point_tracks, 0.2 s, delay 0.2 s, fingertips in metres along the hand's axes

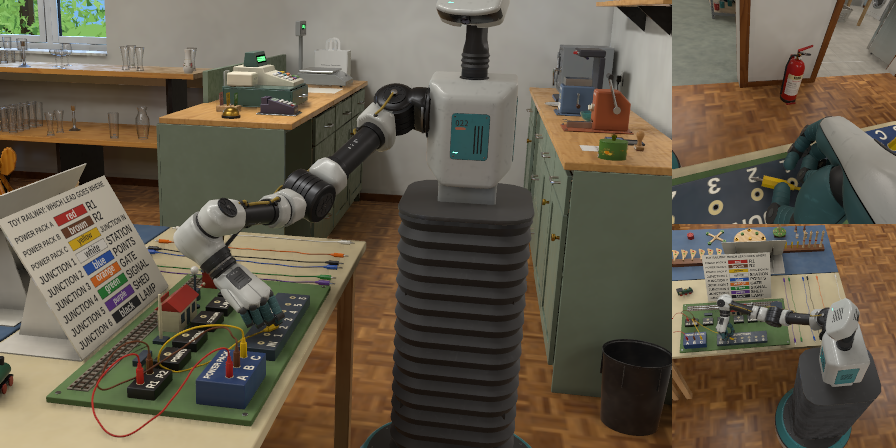R -130 195 1565, 30 81 50, 66 21 -72, 5, tips 18 32 105, 18 62 106, 6 43 72, -10 40 63, -21 39 57. Base. Camera 1416, 2 -96 -26
0: (247.1, 275.0, 1.505)
1: (264.9, 320.5, 1.575)
2: (272.6, 324.4, 1.556)
3 thumb: (0.018, 0.032, 0.105)
4 index: (0.018, 0.062, 0.106)
5 middle: (0.006, 0.043, 0.072)
6 ring: (-0.010, 0.040, 0.063)
7 little: (-0.021, 0.039, 0.057)
base: (0.000, 0.000, 0.000)

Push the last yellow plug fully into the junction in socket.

0: (248.3, 286.0, 1.512)
1: (265.2, 330.4, 1.584)
2: (274.4, 335.1, 1.562)
3 thumb: (0.018, 0.029, 0.106)
4 index: (0.018, 0.065, 0.108)
5 middle: (0.006, 0.043, 0.074)
6 ring: (-0.010, 0.040, 0.066)
7 little: (-0.021, 0.039, 0.059)
